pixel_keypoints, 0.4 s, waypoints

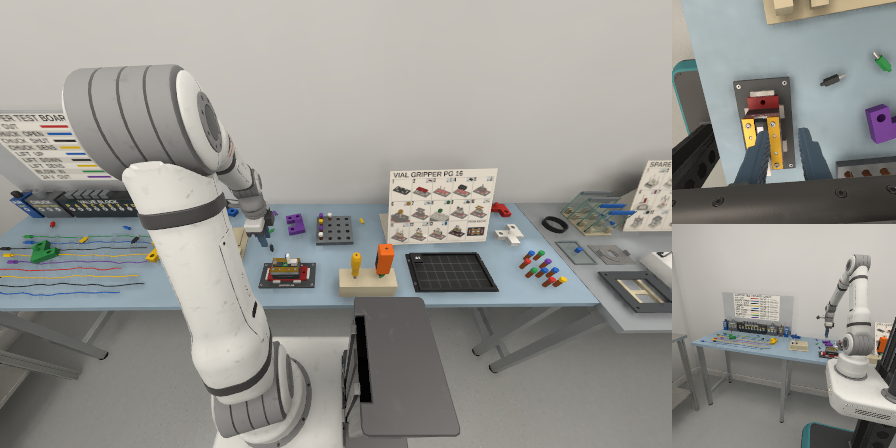R -234 50 745, 1 70 72, -2 -72 70, 28. Base. Head -90 46. Camera 738, 0 -70 -72

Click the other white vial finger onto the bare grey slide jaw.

R375461566387507560391493557 E501500
